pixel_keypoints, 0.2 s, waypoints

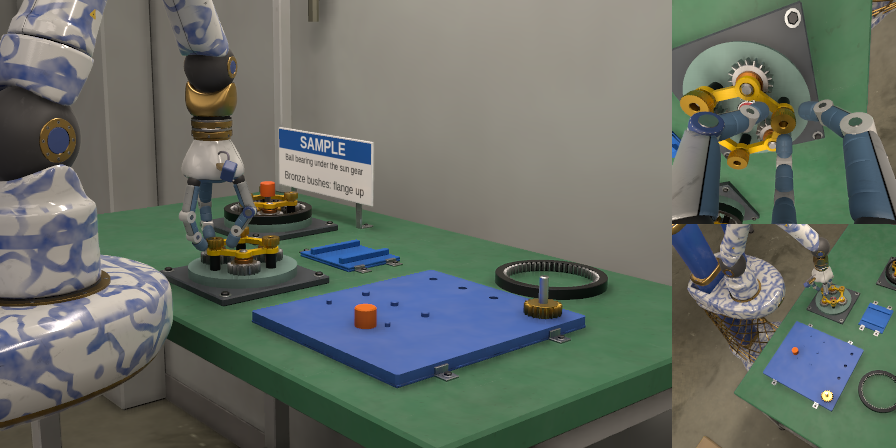R -181 20 1406, -1 97 23, -99 -4 14, 34, tips 0 -26 147, 22 12 147, -22 13 147. Base. Camera 1223, 0 -98 -22

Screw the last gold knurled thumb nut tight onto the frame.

R377400500397517510359521490t500500499i500500500m500500499 B500500500
